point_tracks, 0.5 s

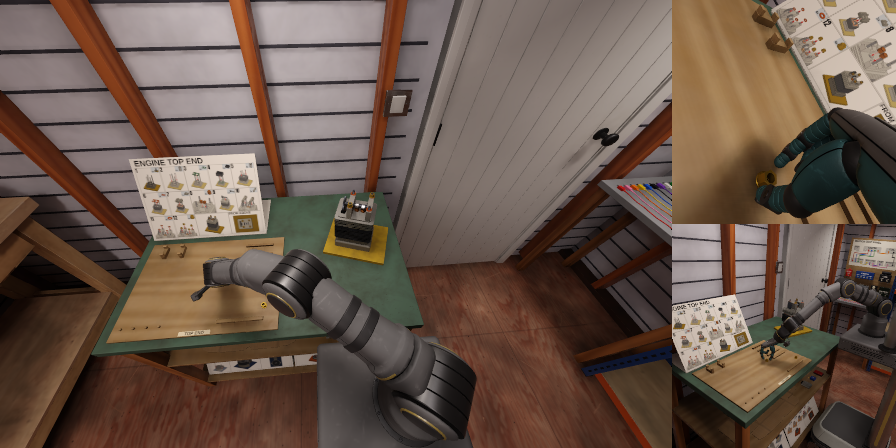R -361 178 792, 0 65 76, -55 -63 54, 12, tips 13 22 105, 13 57 106, 5 37 63. Base. Camera 746, 0 -65 -76
0: (210.6, 257.7, 0.701)
1: (226.3, 281.3, 0.784)
2: (223.3, 273.8, 0.801)
3: (0.013, 0.022, 0.105)
4: (0.013, 0.057, 0.106)
5: (0.005, 0.037, 0.063)
base: (0.000, 0.000, 0.000)

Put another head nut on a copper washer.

0: (211.4, 258.9, 0.705)
1: (226.5, 281.2, 0.790)
2: (224.3, 275.6, 0.803)
3: (0.013, 0.028, 0.105)
4: (0.013, 0.051, 0.106)
